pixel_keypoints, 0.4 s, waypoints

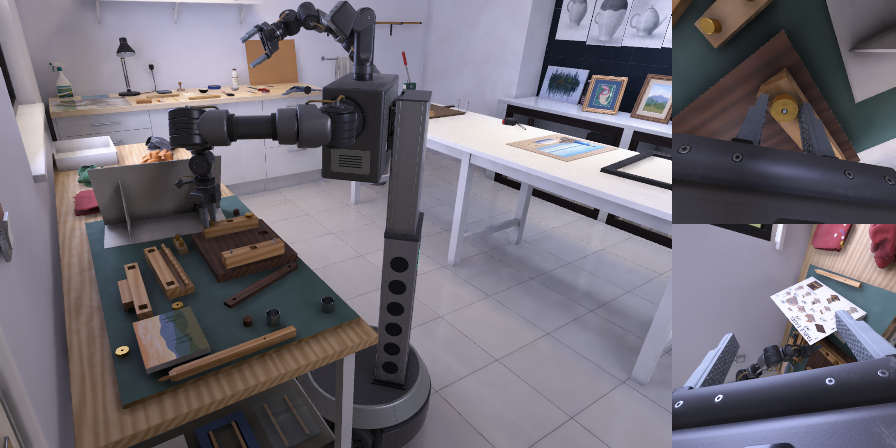R -335 -657 1690, -74 64 -20, 14 44 89, 110. L -427 -9 1490, -1 90 44, 29 -42 86, 35. Base. Camera 736, 1 -90 -43

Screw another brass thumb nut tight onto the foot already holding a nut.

R436218500 L369445500371491498377499503 B500500500
